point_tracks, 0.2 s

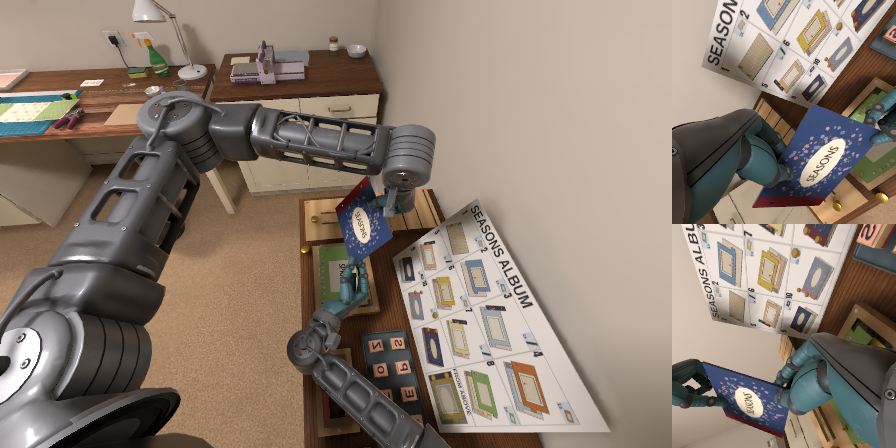R 45 91 620, 7 -97 22, 78 19 59, 0, tips 15 41 123, 23 53 125, 5 53 124, -10 40 62. L 91 -41 601, -54 11 84, -84 -22 -51, 0, tips 14 -42 124, 23 -54 126, 6 -54 125, -10 -43 56. Base. Head 48 55. Camera 687, 0 -58 -82
0: (350.9, 312.9, 0.593)
1: (350.6, 260.2, 0.614)
2: (356.8, 261.1, 0.626)
3: (0.015, 0.041, 0.123)
4: (0.023, 0.053, 0.125)
5: (0.005, 0.053, 0.124)
6: (-0.010, 0.040, 0.062)
10: (414.8, 195.0, 0.501)
11: (370.7, 204.4, 0.596)
12: (377.2, 206.6, 0.606)
13: (0.014, -0.042, 0.124)
14: (0.023, -0.054, 0.126)
15: (0.006, -0.054, 0.125)
16: (-0.010, -0.043, 0.056)
base: (0.000, 0.000, 0.000)
head: (0.832, 0.953)

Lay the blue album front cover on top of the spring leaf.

0: (350.9, 312.9, 0.593)
1: (350.6, 260.2, 0.614)
2: (356.7, 261.1, 0.626)
3: (0.020, 0.073, 0.105)
4: (0.019, 0.035, 0.116)
5: (0.005, 0.039, 0.116)
6: (-0.010, 0.040, 0.060)
10: (415.0, 194.8, 0.501)
11: (370.6, 204.2, 0.596)
12: (377.4, 206.5, 0.606)
13: (0.014, -0.038, 0.124)
14: (0.023, -0.057, 0.126)
15: (0.005, -0.057, 0.125)
